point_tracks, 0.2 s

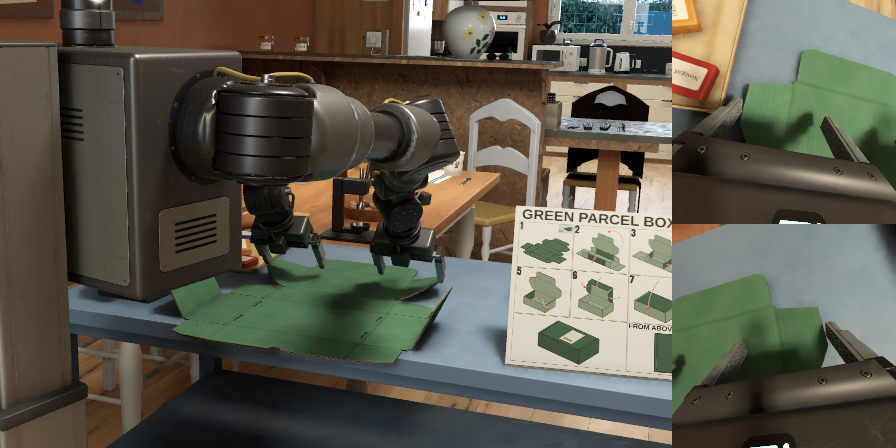R 147 93 1752, 18 62 77, 94 12 -32, 110. L -85 73 1832, 22 62 75, 94 6 -32, 110. Base. Camera 1314, 2 -98 -22
0: (402.4, 233.4, 1.660)
1: (378.2, 265.9, 1.773)
2: (442.2, 275.2, 1.731)
10: (277.8, 222.1, 1.741)
11: (323.2, 260.8, 1.811)
12: (264.3, 256.1, 1.853)
base: (0.000, 0.000, 0.000)

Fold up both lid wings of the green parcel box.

0: (408.4, 244.5, 1.662)
1: (383.1, 275.8, 1.774)
2: (447.2, 286.1, 1.734)
10: (272.3, 231.7, 1.750)
11: (318.1, 269.6, 1.818)
12: (259.7, 265.3, 1.861)
base: (0.000, 0.000, 0.001)
